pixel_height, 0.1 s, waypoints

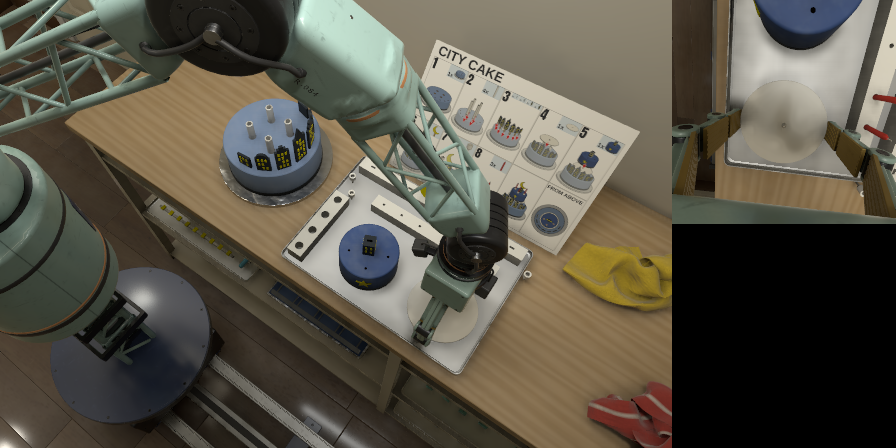R 187 1018 357, 0 100 0, 59 0 81, 141. Base. Camera 1044, -2 88 47, 100 3 0

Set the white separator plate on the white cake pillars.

R443301049500501501497 B500500500
